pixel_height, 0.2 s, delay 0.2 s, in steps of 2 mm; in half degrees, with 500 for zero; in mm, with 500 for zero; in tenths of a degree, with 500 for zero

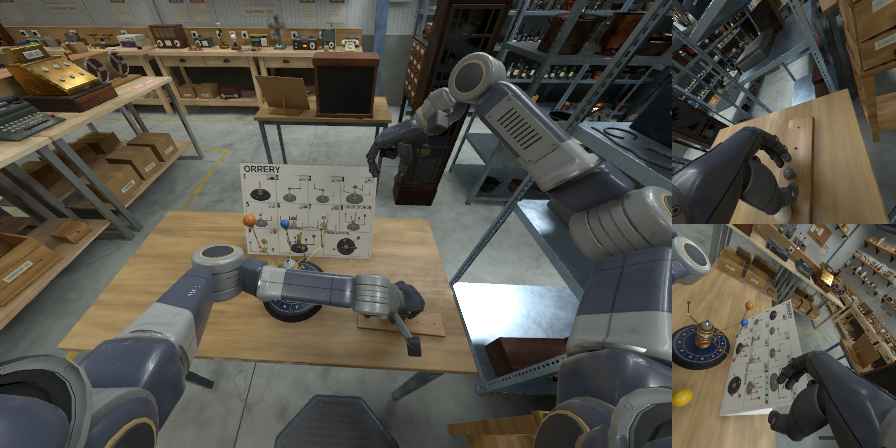R 123 310 463, 0 100 0, -87 0 49, 38, tips 15 20 124, 24 73 125, 6 73 125, -10 40 66, -21 39 60. L 173 595 228, 0 100 0, -89 1 -45, 30, tips 15 -24 124, 23 -69 125, 7 -69 126, -10 -40 67, -21 -39 60. Base. Camera 1483, 0 73 69, 100 0 0

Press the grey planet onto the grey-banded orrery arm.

R386173586500500500499t500499500i500500500m500500500r500500500l500500500 L401316444500500500495t500496500i500503500m500505499l500500500 B500500500
